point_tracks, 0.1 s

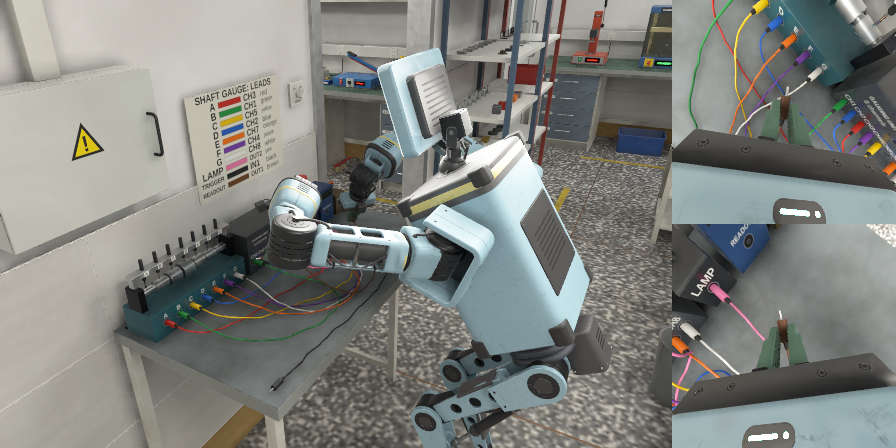R 55 -23 1763, -15 59 80, 93 -19 32, 12. L -189 85 1421, -47 82 33, -11 -42 90, 12. Base. Camera 829, -3 -90 -44
0: (357.5, 194.2, 1.667)
1: (346.6, 217.1, 1.758)
2: (355.2, 215.3, 1.768)
10: (285.6, 218.2, 1.382)
11: (266.9, 251.1, 1.436)
12: (266.7, 256.6, 1.407)
base: (0.000, 0.000, 0.000)

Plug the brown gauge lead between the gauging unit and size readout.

0: (356.2, 191.1, 1.687)
1: (345.2, 214.0, 1.776)
2: (350.2, 212.6, 1.785)
10: (293.2, 211.1, 1.420)
11: (274.9, 243.1, 1.475)
12: (274.2, 246.4, 1.457)
